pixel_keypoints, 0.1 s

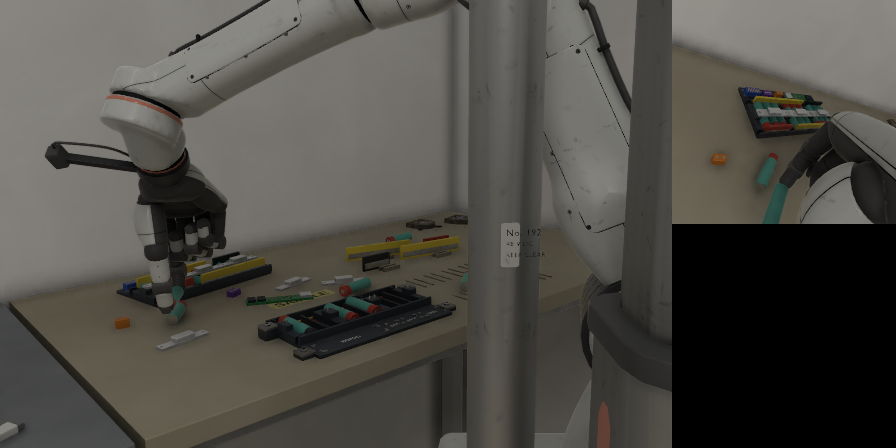R -230 90 944, 3 98 22, -1 -22 98, 38, tips 21 24 177, 21 105 178, 9 62 94, -14 58 84, -30 58 76. Base. Camera 1149, -3 -98 -21

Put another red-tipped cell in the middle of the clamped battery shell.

R370465511375596518376583502t500511499i501489498m500500497r499501497l500501498 B500500500
